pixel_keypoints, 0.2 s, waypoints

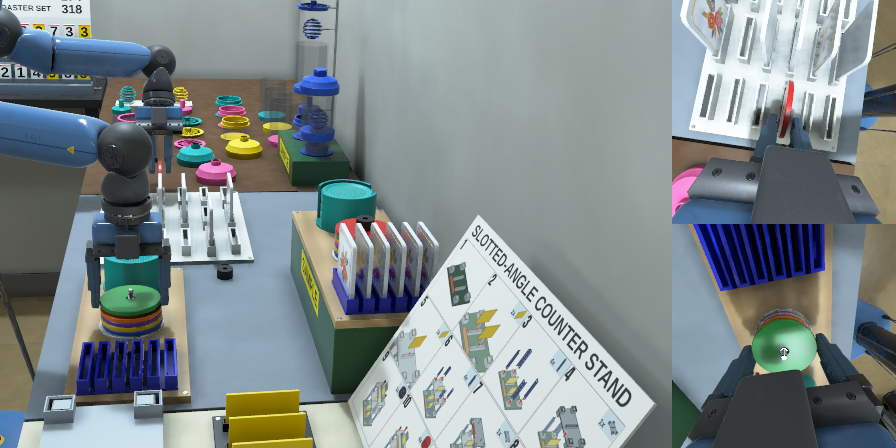R -301 105 1272, -5 93 37, -98 2 -20, 87. L -361 -117 1785, 5 99 -14, -98 2 -20, 22. Base. Camera 630, 5 -93 -37

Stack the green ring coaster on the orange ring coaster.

R292495501334606501255610500 L322331500319416502329415500 B500500500
